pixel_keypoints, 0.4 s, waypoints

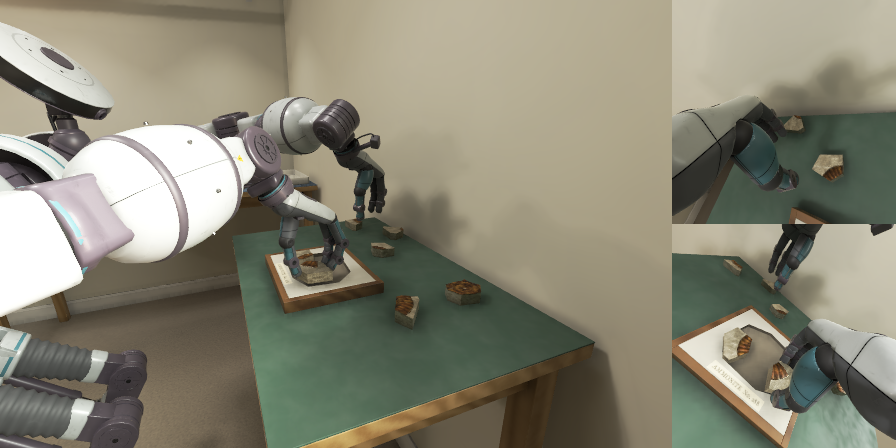R -48 81 661, 4 96 29, 85 -18 50, 50, tips 22 22 153, 30 93 155, 6 92 154. L 88 -39 871, 3 96 29, -56 26 -79, 67, tips 21 -14 153, 30 -102 155, 6 -102 155. Base. Camera 333, -3 -95 -30

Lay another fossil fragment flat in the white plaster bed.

R472473505464562511488553500t501512498i500493499m500496499 L532410500523484496540472504t500500500i500500500m500500500
